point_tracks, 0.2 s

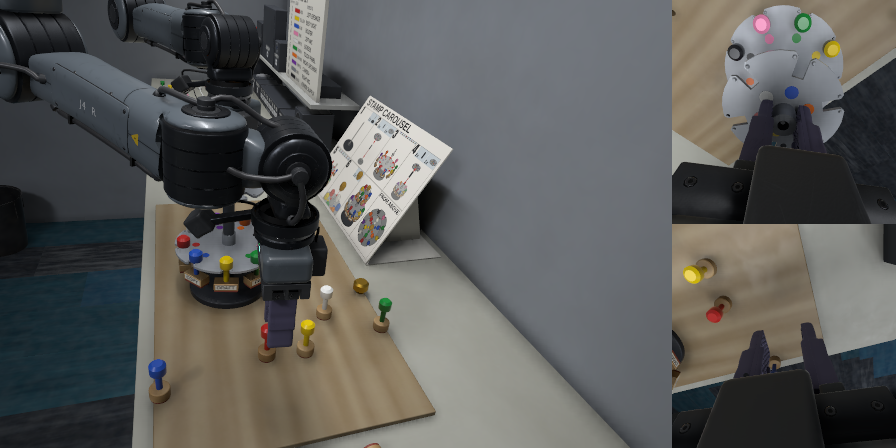R -69 119 536, -11 87 48, 20 49 -85, 34. L -176 -79 744, -11 87 47, -55 34 -76, 23. Base. Camera 537, 11 -87 -48
0: (283.2, 236.2, 0.479)
1: (275.2, 308.3, 0.559)
2: (279.5, 338.9, 0.513)
10: (228.4, 102.2, 0.687)
11: (218.5, 178.5, 0.727)
12: (237.5, 171.7, 0.760)
base: (0.000, 0.000, 0.000)

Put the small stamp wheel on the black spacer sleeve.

0: (283.2, 236.2, 0.479)
1: (275.2, 308.3, 0.559)
2: (279.6, 338.8, 0.513)
10: (228.4, 103.7, 0.688)
11: (223.6, 177.9, 0.737)
12: (232.6, 174.7, 0.753)
